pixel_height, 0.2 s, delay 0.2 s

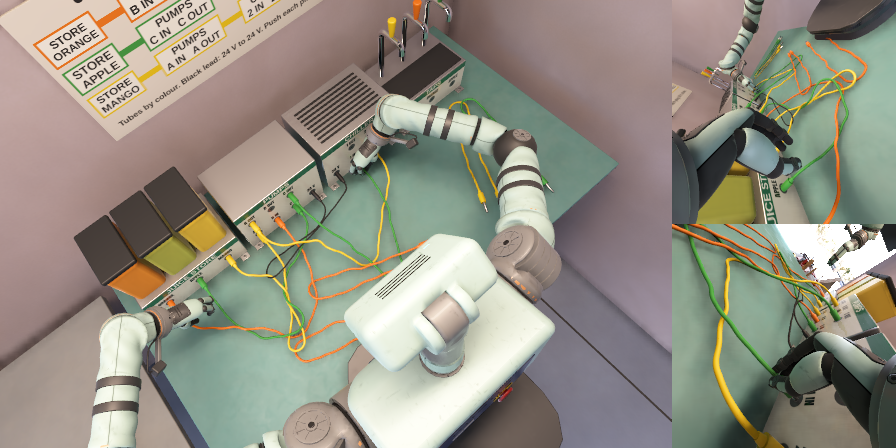R -35 1054 600, -8 99 9, -77 -1 -64, 4, tips 13 31 105, 18 45 106, 4 49 105. L -401 956 196, -7 99 10, -77 1 -64, 20, tips 12 -23 105, 18 -55 105, 3 -56 105. Base. Camera 1104, -10 92 39, 99 10 0

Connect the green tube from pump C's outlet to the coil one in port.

R360166049500500500496t507541472i497471481m500485492 L201315148500500500501t500500500i500500500m500500500 B500500500
